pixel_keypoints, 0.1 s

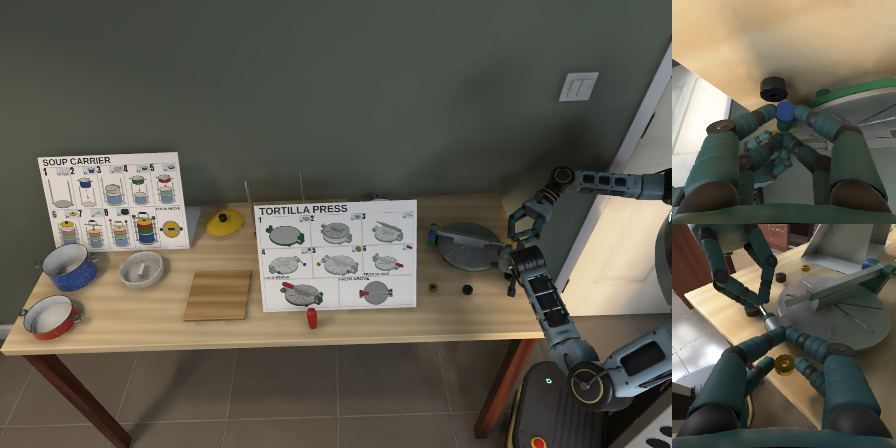R 537 36 1390, -64 77 -7, -67 -51 53, 0, tips 19 -4 130, 19 9 130, -19 19 131, -19 -18 131. L 492 108 1322, 18 8 98, -96 -22 19, 15, tips 18 17 130, 19 -14 130, -19 -5 131, -19 4 131. Base. Camera 1080, -4 -70 -71

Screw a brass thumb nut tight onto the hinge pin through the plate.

R702471500t500501499i500496499m500496499r500505499 L681552503668551502675554504t499474486i504538474m500538469r500462468 B500500500
